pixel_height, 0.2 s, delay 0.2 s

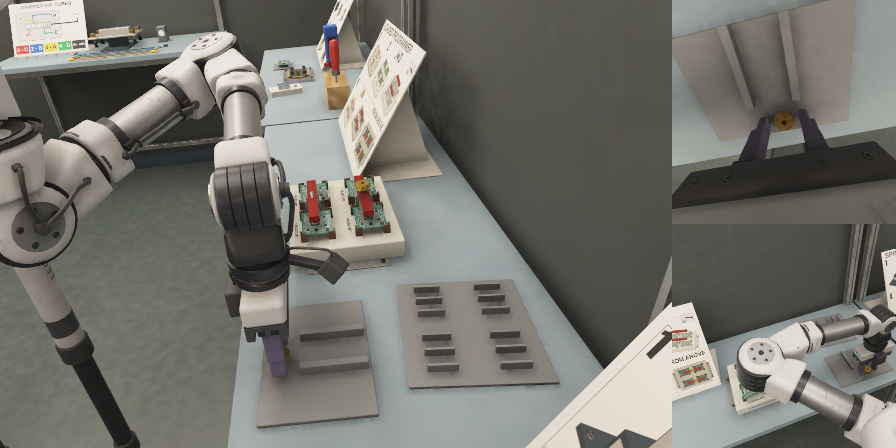R -109 448 440, 1 100 -1, 9 -1 -100, 41. Base. Camera 474, -4 52 86, 100 8 0

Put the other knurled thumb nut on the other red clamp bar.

R278352023500500500475 B500500500
